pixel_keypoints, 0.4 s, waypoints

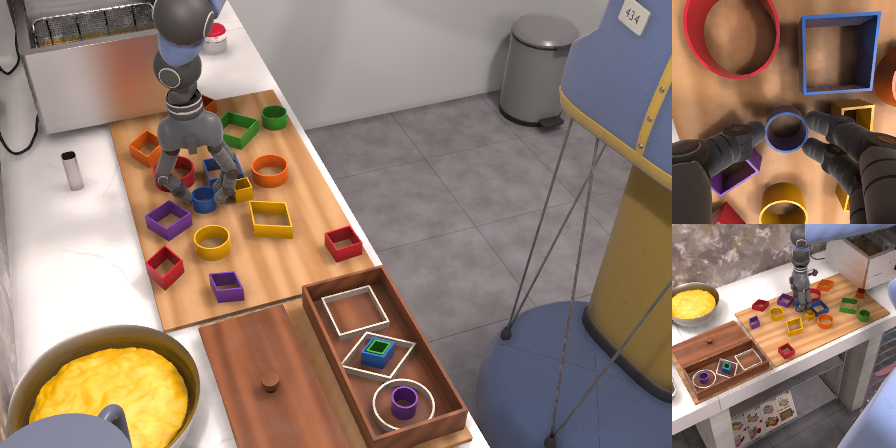R -247 -61 1433, 3 73 68, 98 -16 13, 38, tips 0 -30 177, 15 30 178, -15 31 178. Base. Camera 958, 0 -75 -67

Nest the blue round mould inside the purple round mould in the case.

R357346474355431475378426474t500504499i500496499m500496499
